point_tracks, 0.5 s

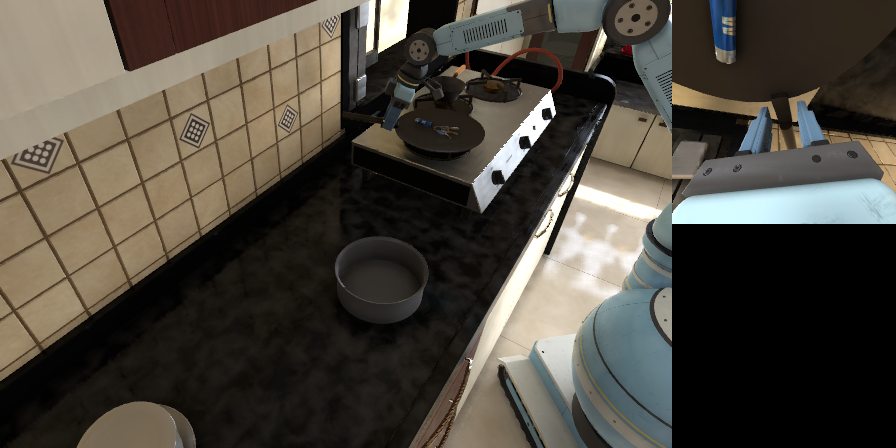R 149 -290 1299, -32 69 65, -13 64 -75, 37. Camera 825, 0 -76 -65
0: (405.7, 82.6, 1.221)
1: (388.2, 115.7, 1.320)
2: (387.3, 125.3, 1.277)

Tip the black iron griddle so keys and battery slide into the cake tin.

0: (405.9, 82.7, 1.222)
1: (388.2, 117.3, 1.314)
2: (387.6, 123.7, 1.285)
